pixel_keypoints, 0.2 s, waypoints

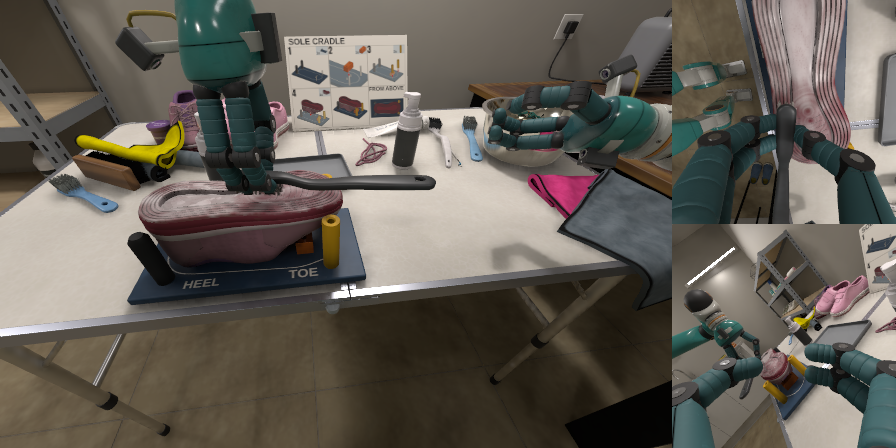R 204 -138 326, -96 -21 18, 19 -1 98, 37, tips 0 -28 130, 12 26 131, -12 26 131. L -80 -51 275, 6 79 61, 8 -61 79, 10, tips 0 15 145, 12 -12 146, -12 -12 145. Base. Head -6 41. Camera 294, 0 -75 -66

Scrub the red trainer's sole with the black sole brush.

R769356500672319493651349506t500500500i500500500m500500500 L364220465413422471410436499t500478490i500516493m500518492
